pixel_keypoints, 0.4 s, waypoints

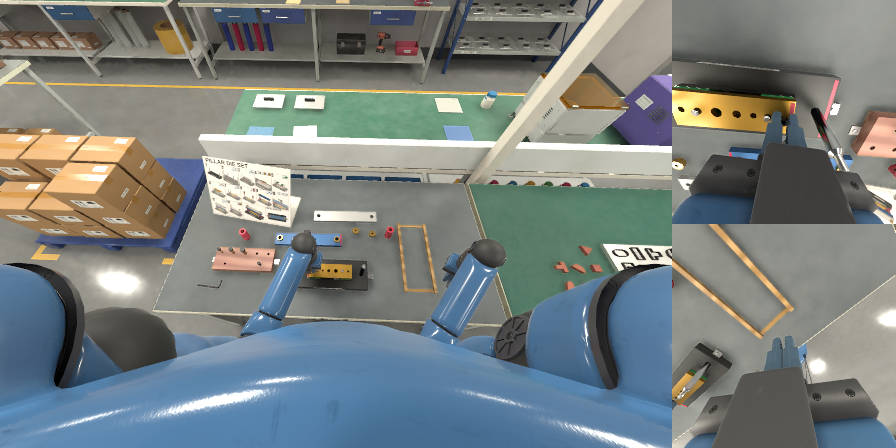R 382 184 760, 0 49 87, 82 50 -28, 5. L -98 175 878, 0 50 87, -99 -11 6, 10. Base. Head 0 60. Camera 928, 0 -50 -87

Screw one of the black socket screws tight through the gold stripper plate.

R629562500606575502615584498 L471548498469563499480565498
